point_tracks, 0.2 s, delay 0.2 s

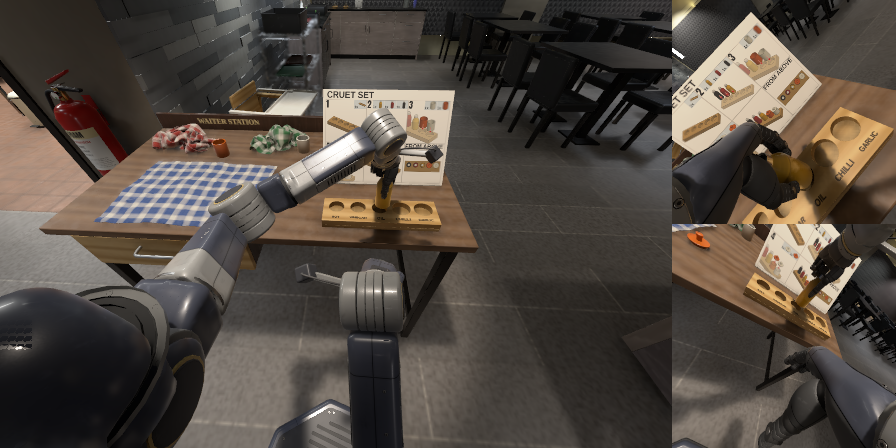R 66 152 506, 0 70 72, 34 -67 65, 96, tips 15 -12 123, 21 106 124, 4 106 125, -13 107 122, -28 104 102. L 140 -99 671, 0 69 72, -33 68 -65, 35, tips 15 -20 124, 24 -69 125, 6 -72 125, -10 -43 56, -22 -42 51. Base. Head 20 46. Camera 1324, 0 -69 -72
0: (373.2, 262.4, 0.420)
1: (359.0, 321.6, 0.468)
2: (373.4, 273.2, 0.544)
3: (0.015, -0.012, 0.123)
4: (0.021, 0.106, 0.124)
5: (0.004, 0.106, 0.125)
6: (-0.013, 0.107, 0.122)
7: (-0.028, 0.104, 0.102)
10: (392.8, 147.8, 0.584)
11: (383.3, 193.4, 0.653)
12: (387.2, 181.7, 0.689)
13: (0.015, -0.020, 0.124)
14: (0.024, -0.069, 0.125)
15: (0.006, -0.072, 0.125)
16: (-0.010, -0.043, 0.056)
17: (-0.022, -0.042, 0.051)
base: (0.000, 0.000, 0.000)
head: (0.352, 0.801)

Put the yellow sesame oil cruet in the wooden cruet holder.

0: (373.1, 262.5, 0.420)
1: (358.9, 321.7, 0.468)
2: (373.3, 273.2, 0.544)
10: (390.9, 149.4, 0.591)
11: (382.2, 192.7, 0.664)
12: (385.2, 184.3, 0.691)
13: (0.017, -0.042, 0.119)
14: (0.022, -0.058, 0.123)
15: (0.006, -0.063, 0.122)
17: (-0.021, -0.042, 0.051)
